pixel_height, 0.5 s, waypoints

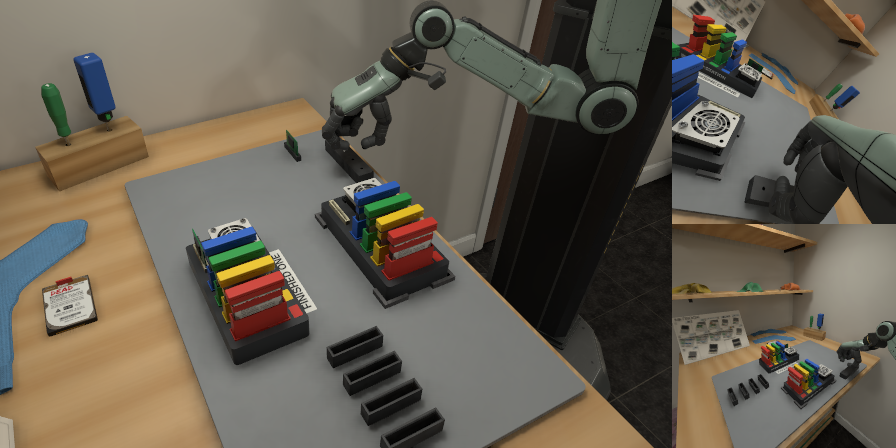R 36 571 889, -5 100 -1, -98 -5 -17, 9, tips 22 36 129, 23 77 130, 8 52 89, -13 49 79. Base. Camera 649, 0 65 76, 100 0 0

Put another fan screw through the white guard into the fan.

R342147043501465501501t500500500i500501500m500500500r500500500 B500500500
